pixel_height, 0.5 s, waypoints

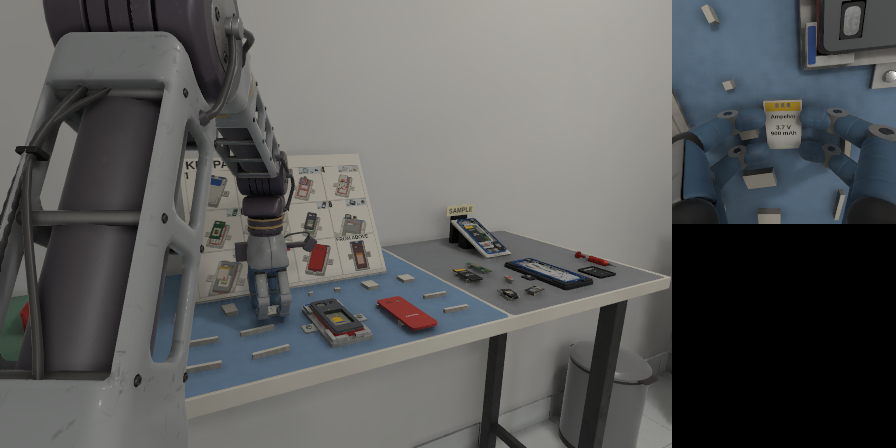R -123 321 667, 0 100 0, 35 0 -94, 28, tips 18 -23 130, 18 21 130, -18 22 131, -18 -22 131. Base. Camera 323, 0 23 97, 100 0 0

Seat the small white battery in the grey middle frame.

R270303019501497500485t500504499i500493497m500491496r500508496 B500500500
